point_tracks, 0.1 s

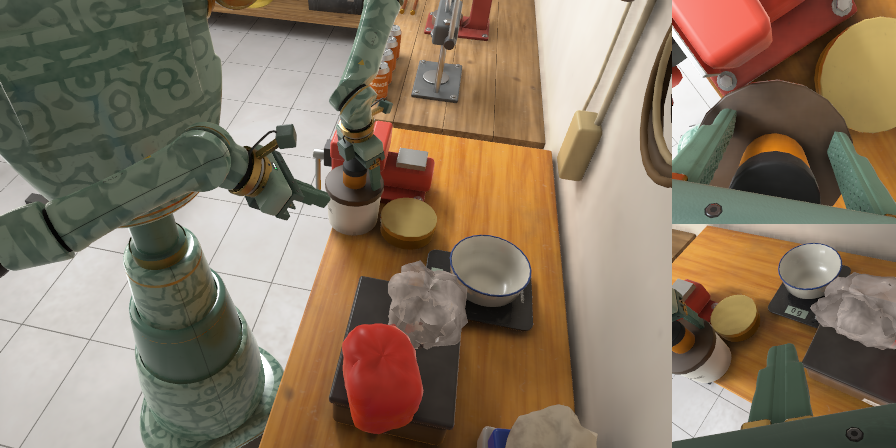R -25 -40 819, 72 23 65, 38 66 -65, 0. L 64 -112 1156, 15 62 77, 52 61 -59, 74. Camera 878, 1 -70 -72
0: (256.7, 175.3, 0.741)
1: (316.9, 193.5, 0.826)
2: (321.4, 201.5, 0.813)
10: (357.5, 132.1, 1.063)
11: (375.9, 184.7, 1.128)
12: (352.4, 161.2, 1.184)

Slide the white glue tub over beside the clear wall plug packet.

0: (258.0, 175.2, 0.741)
1: (317.9, 193.6, 0.826)
2: (322.5, 201.5, 0.813)
10: (357.1, 136.7, 1.066)
11: (375.6, 189.2, 1.130)
12: (351.8, 165.8, 1.186)
